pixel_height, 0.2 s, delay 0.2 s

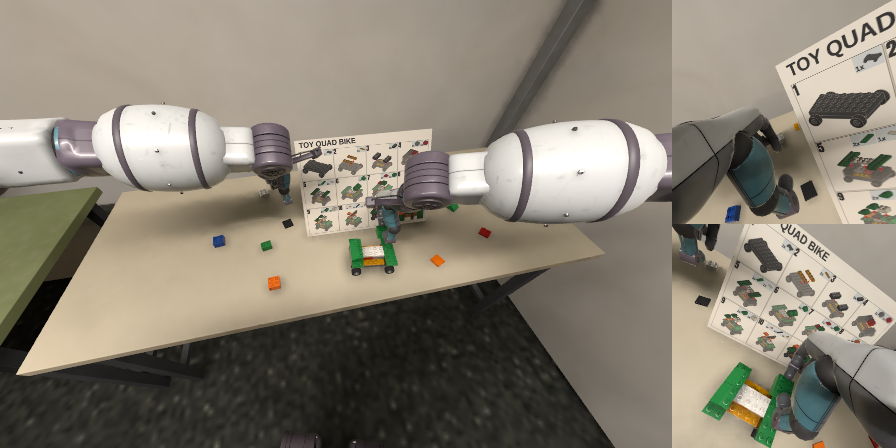R 136 497 379, 2 98 -18, -7 18 98, 14, tips 25 34 133, 26 80 136, 9 56 79. L -167 475 509, 0 100 1, 49 1 -87, 26, tips 24 -26 133, 25 -90 135, 9 -55 93. Base. Head 6 51. Camera 610, 0 77 63, 100 0 0

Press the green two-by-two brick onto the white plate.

R369241097498501500486t501513495i502486494m500500500 L281193136500500500501t500500500i500500500m500500499 B500500500
